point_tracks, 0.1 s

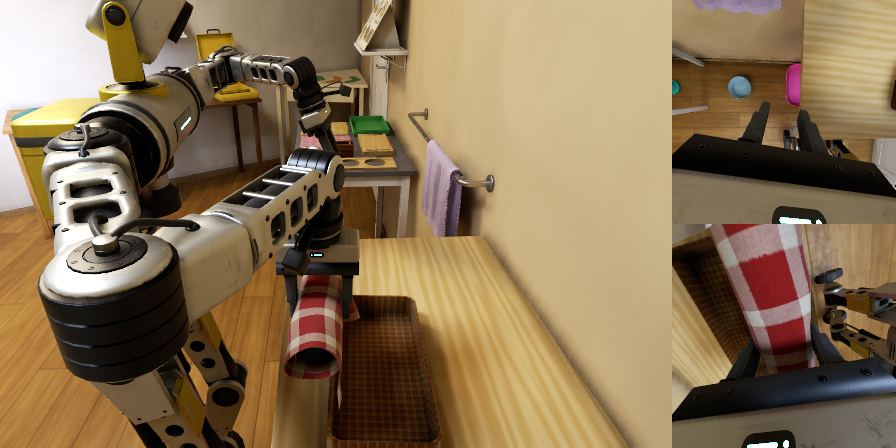R -23 123 638, 1 88 47, -100 0 3, 64. L -5 -170 1082, 38 84 38, -16 46 -87, 40. Base. Camera 553, -1 -88 -47
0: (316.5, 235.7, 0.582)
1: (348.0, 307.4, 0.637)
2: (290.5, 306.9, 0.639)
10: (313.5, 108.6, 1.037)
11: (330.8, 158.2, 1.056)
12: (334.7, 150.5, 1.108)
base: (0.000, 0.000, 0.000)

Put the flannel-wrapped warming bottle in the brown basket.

0: (321.8, 256.3, 0.597)
1: (349.5, 324.7, 0.651)
2: (298.5, 324.2, 0.654)
10: (313.4, 108.7, 1.037)
11: (330.7, 158.3, 1.056)
12: (334.6, 150.6, 1.108)
